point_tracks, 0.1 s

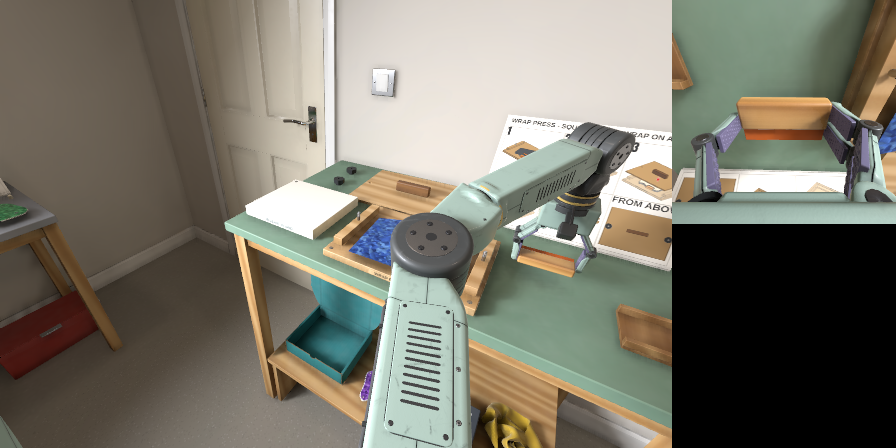R 440 72 648, 9 79 61, -84 -27 46, 99. Base. Head 34 31. Camera 454, 0 -85 -52
0: (566.6, 210.8, 0.575)
1: (579.8, 266.9, 0.621)
2: (513.6, 248.6, 0.676)
base: (0.000, 0.000, 0.000)
head: (0.595, 0.547)

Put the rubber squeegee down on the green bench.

0: (565.3, 214.1, 0.581)
1: (575.3, 268.9, 0.628)
2: (515.7, 251.3, 0.680)
